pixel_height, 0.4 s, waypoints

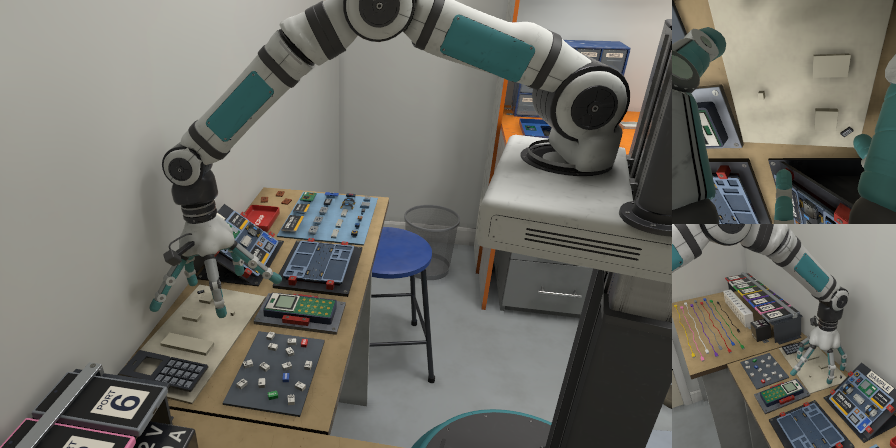R -226 584 826, 11 99 -9, -27 11 96, 142, tips 0 -79 147, 112 -37 129, 47 64 147, -46 63 147, -110 -35 132. Base. Camera 637, 0 47 88, 100 0 0

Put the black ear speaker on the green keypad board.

R217297034500500500502t500499499i501500499m500501499r499501500l498499498 B500500500
